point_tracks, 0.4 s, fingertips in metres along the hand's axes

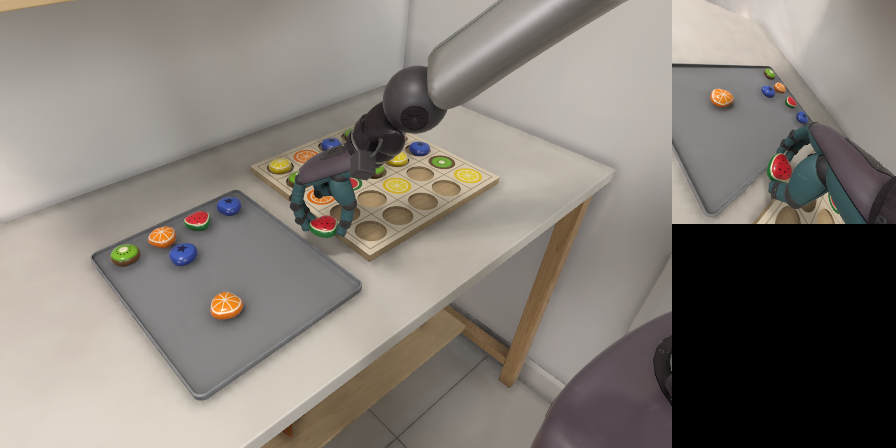R -18 -1 708, 0 78 62, -92 -24 30, 36, tips 15 20 124, 24 71 126, 6 69 126, -10 42 57, -22 41 51. Camera 1256, 0 -78 -62
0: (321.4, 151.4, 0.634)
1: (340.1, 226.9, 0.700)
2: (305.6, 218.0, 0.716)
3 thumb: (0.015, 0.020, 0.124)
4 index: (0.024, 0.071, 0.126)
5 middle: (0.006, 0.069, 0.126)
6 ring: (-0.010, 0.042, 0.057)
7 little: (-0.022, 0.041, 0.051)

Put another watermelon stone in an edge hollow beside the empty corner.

0: (344.5, 126.7, 0.702)
1: (353.6, 198.2, 0.767)
2: (333.2, 189.4, 0.786)
3 thumb: (0.015, 0.031, 0.123)
4 index: (0.023, 0.064, 0.125)
5 middle: (0.006, 0.065, 0.124)
6 ring: (-0.010, 0.043, 0.055)
7 little: (-0.021, 0.041, 0.051)
